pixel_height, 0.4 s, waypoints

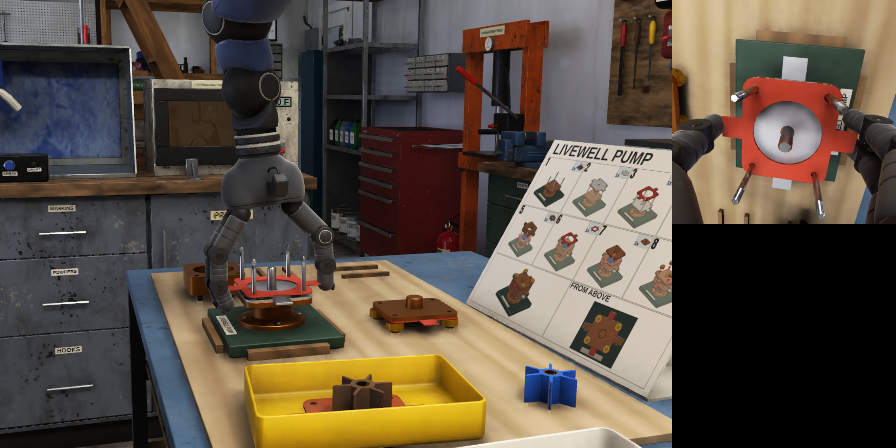R -81 254 1032, 11 99 -1, -94 10 -33, 122, tips 0 -73 177, 15 70 179, -15 73 178. Base. Camera 331, 0 16 99, 100 -1 0

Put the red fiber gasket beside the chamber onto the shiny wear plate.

R274286076500500501486t500504501i500499499m500496501 B500500500
